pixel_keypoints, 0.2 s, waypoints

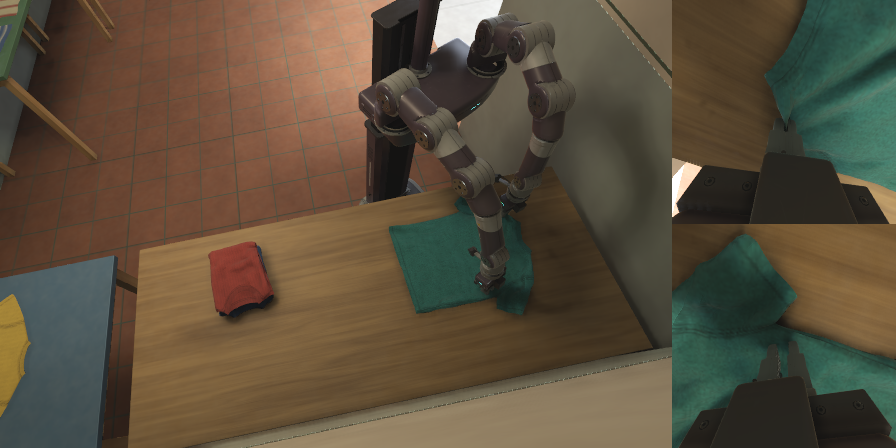R 526 224 1248, 23 58 78, -77 59 -21, 14. L 625 -45 1339, 8 44 90, -88 45 -14, 3. Base. Camera 2073, -7 -43 -90

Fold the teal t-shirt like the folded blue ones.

R653570502651591501647598503 L676457508664483508666481507 B500500500
